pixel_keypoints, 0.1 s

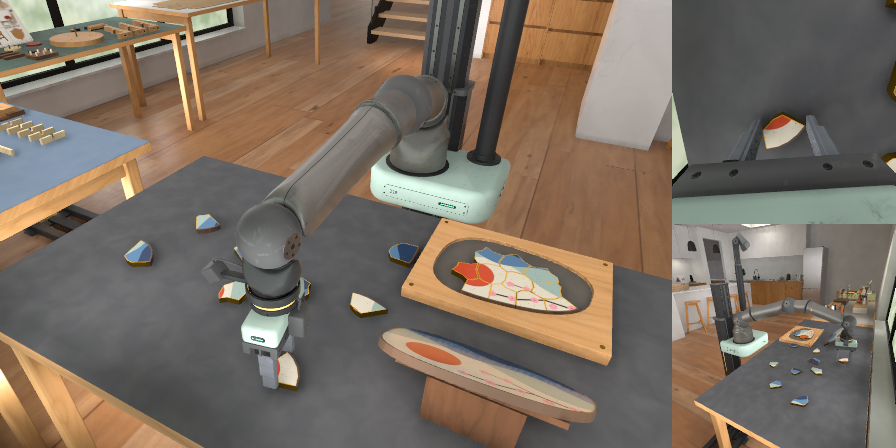R -82 199 665, -2 83 56, 26 -54 80, 56. Base. Camera 1339, 1 -83 -56

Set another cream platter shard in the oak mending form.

R439599489436719495451667485
